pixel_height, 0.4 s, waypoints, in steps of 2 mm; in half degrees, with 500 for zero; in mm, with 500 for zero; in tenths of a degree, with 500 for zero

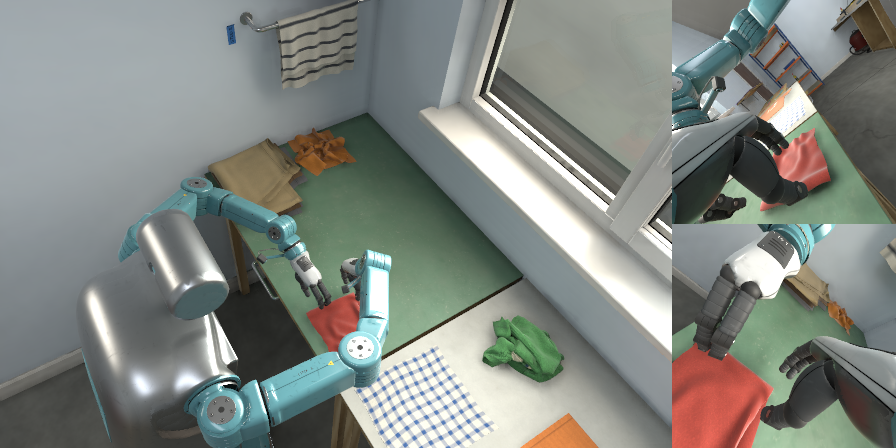R 92 1340 837, 6 99 -14, -40 15 90, 55, tips 15 12 124, 21 82 125, 4 82 125. L -16 1345 803, 23 94 -26, -62 34 71, 55, tips 15 -12 124, 21 -82 125, 4 -82 125. Base. Camera 2218, 3 78 62, 100 -3 0

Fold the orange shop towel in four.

R365288460521543505499t500500500i500500500m500500500 L310270459512449518501t500500500i501500500m500500500
